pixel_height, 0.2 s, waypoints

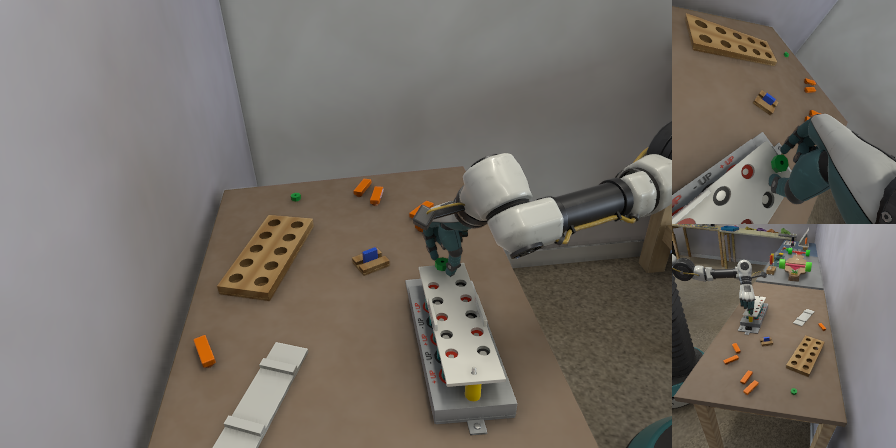R 122 568 725, 0 100 2, -40 -1 92, 19, tips 15 23 124, 15 71 125, 6 43 74, -10 39 65, -21 38 59. Base. Camera 667, -6 55 83, 99 10 0

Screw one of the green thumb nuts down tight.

R441260099500458499499t500500500i500500500m500500501r500501501l500501501 B500500500
